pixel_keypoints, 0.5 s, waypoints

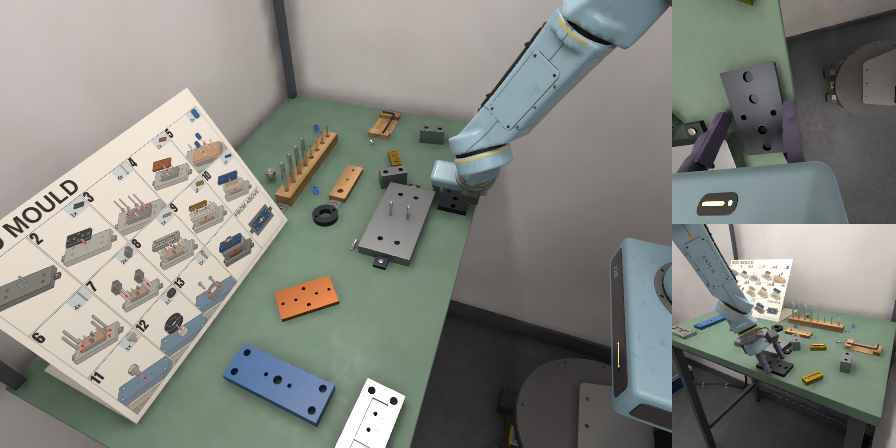R 273 -59 807, 24 30 92, 92 24 -32, 65. Camera 570, -6 -70 -71

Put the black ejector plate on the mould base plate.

R639417500623451492645457508
